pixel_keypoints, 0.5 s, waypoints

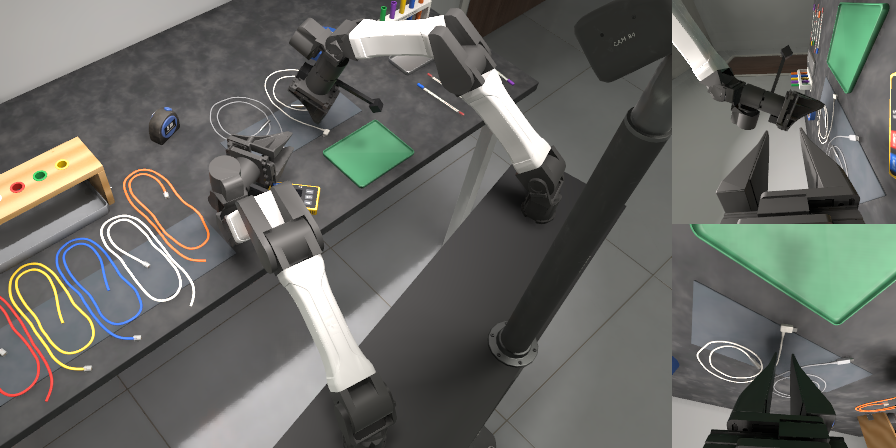R -37 -245 1512, -39 40 83, -38 75 -54, 19. L -97 -164 1342, 43 -74 52, 2 58 81, 41. Camera 1126, 6 -59 -81

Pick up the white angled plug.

R504301505 L423441506
